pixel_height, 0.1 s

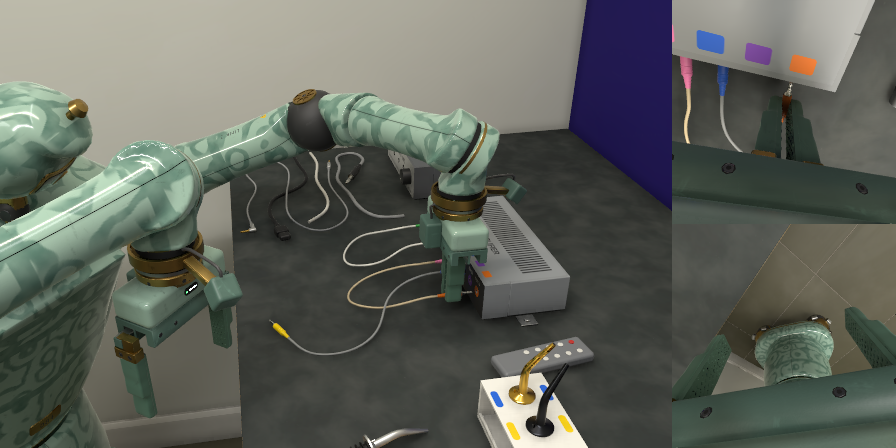R -169 472 557, 0 100 0, -50 0 -87, 110. L 143 534 780, -1 100 0, 16 0 -99, 6. Camera 574, -1 48 88, 100 3 0

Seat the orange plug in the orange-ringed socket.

R185367101 L452288040500500500494
